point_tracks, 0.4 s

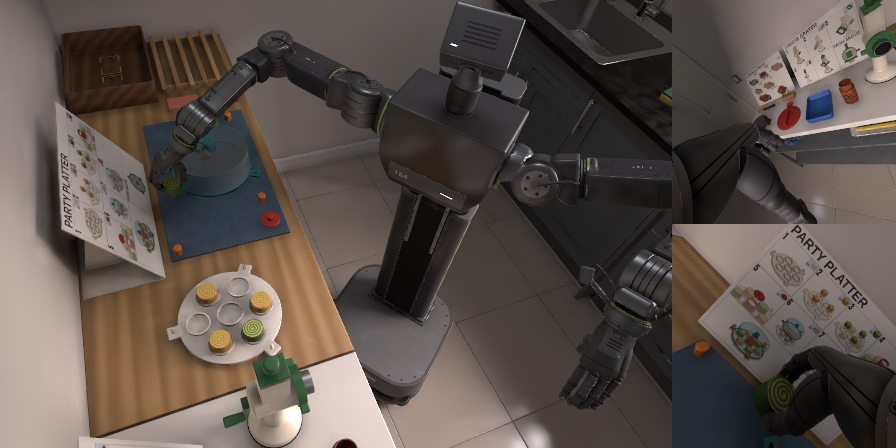R -426 -104 1245, -8 62 78, -91 28 -31, 41, tips 13 12 104, 20 65 105, 5 65 106, -8 36 47, -18 35 43. L 399 248 804, -8 62 78, 52 -64 56, 81, tips 13 10 103, 18 -89 104, 3 -90 105, -11 -90 102, -24 -88 86. Base. Camera 1062, 8 -62 -78
0: (161.0, 148.8, 1.151)
1: (182.4, 180.0, 1.254)
2: (158.5, 186.0, 1.235)
3: (0.013, 0.012, 0.104)
4: (0.020, 0.065, 0.105)
5: (0.005, 0.065, 0.106)
6: (-0.008, 0.036, 0.047)
7: (-0.018, 0.035, 0.043)
10: (610.9, 340.2, 0.710)
11: (580.4, 347.3, 0.832)
12: (565.7, 396.4, 0.776)
13: (0.013, 0.010, 0.103)
14: (0.018, -0.089, 0.104)
15: (0.003, -0.090, 0.105)
16: (-0.011, -0.090, 0.102)
17: (-0.024, -0.088, 0.086)
base: (0.000, 0.000, 0.000)

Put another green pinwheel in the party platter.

0: (167.4, 187.1, 1.097)
1: (185.6, 216.3, 1.200)
2: (168.0, 224.1, 1.181)
3: (0.012, 0.026, 0.102)
4: (0.019, 0.058, 0.104)
5: (0.005, 0.058, 0.104)
6: (-0.008, 0.035, 0.048)
10: (611.0, 340.3, 0.710)
11: (580.4, 347.5, 0.832)
12: (565.7, 396.5, 0.776)
